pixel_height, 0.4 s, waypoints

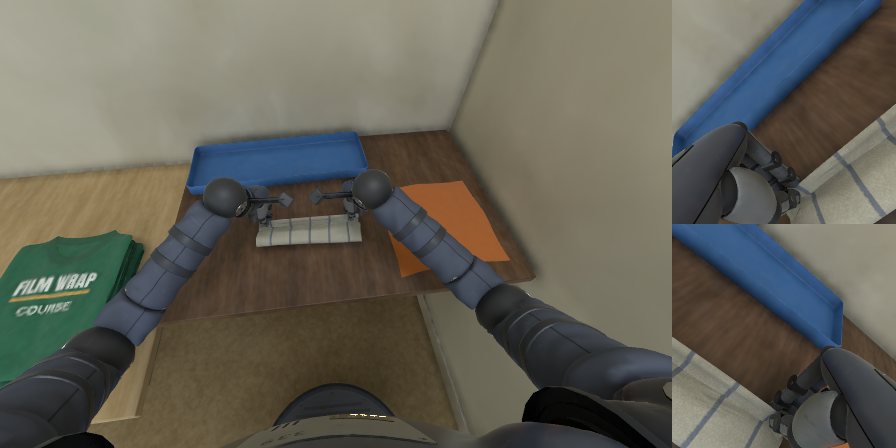R 38 560 451, 0 100 -1, -13 1 99, 0, tips 14 39 124, 22 49 125, 4 50 126, -13 47 122, -27 48 109. L -181 561 432, 0 100 -1, 0 -1 -100, 0, tips 16 -38 124, 24 -48 125, 4 -48 125, -13 -47 122, -28 -49 109. Base. Head -5 53. Camera 605, 0 80 60, 100 0 0

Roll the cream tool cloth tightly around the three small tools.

R349216024501500500501t503518492i499492496m500497497r500505500l499505500 L266221024501500500501t501481492i497508496m500501498r500496500l499496501 B500500500
